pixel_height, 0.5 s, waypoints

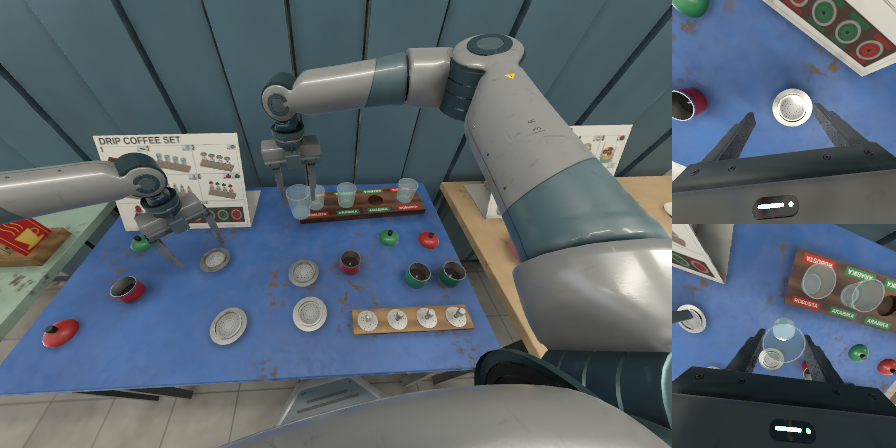R -103 425 469, 0 100 0, 97 0 22, 67. L -386 530 361, -1 100 -1, 73 1 68, 108. Base. Head -13 49. Camera 596, 0 75 66, 100 0 0

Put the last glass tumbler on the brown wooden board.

R363167194500500499492 L209251048501500500500 B500500500
